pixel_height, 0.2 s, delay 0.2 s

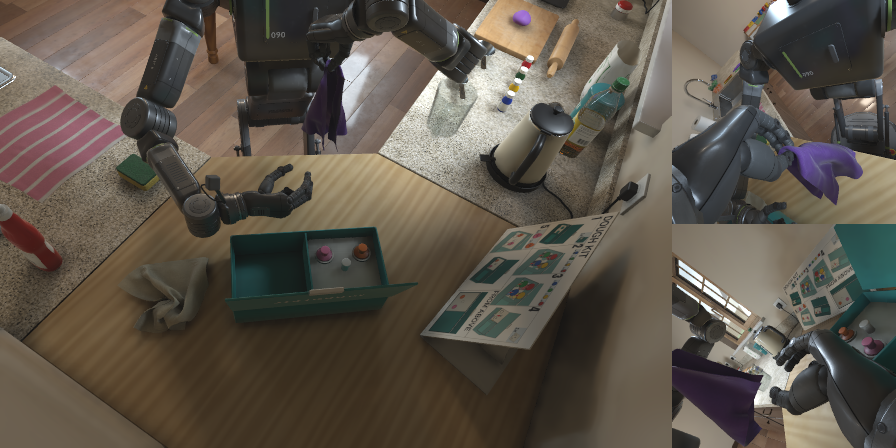R 9 775 603, 50 0 87, 87 0 -50, 30, tips 15 25 124, 24 70 125, 6 70 125, -10 40 66, -22 39 59. L 60 596 752, 0 100 0, 77 1 -64, 0, tips 16 -43 122, 23 -57 124, 6 -55 124, -10 -43 56, -22 -42 51. Base. Camera 988, 10 85 52, 99 -12 0

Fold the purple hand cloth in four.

R298172215500498500503t500498501i500500501m500501501r500500501l501500500 L329063393501505499500t503480490i498511496m499511495r500500500l500500500 B500500500
